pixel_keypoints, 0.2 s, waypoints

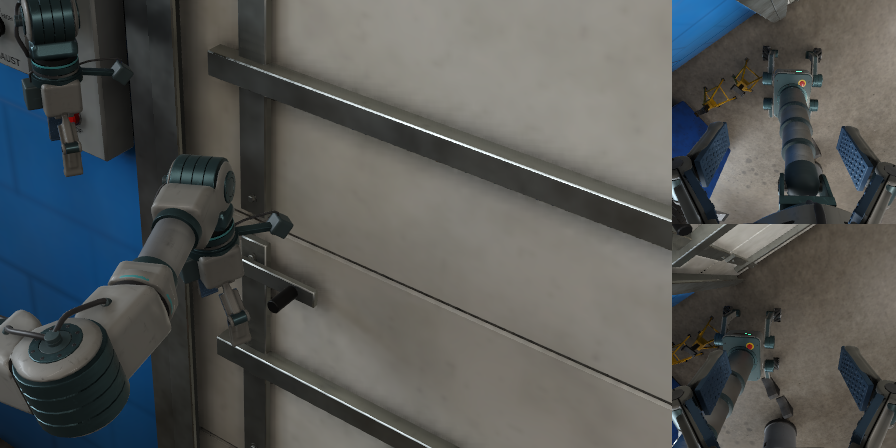R -146 122 1463, 6 77 63, 46 54 -71, 96. L -392 -98 1629, -4 82 56, 39 53 -75, 96. Camera 2052, 4 -83 -56

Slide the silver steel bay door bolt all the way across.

R367546517370600519411676524 L223288500240428500223370500
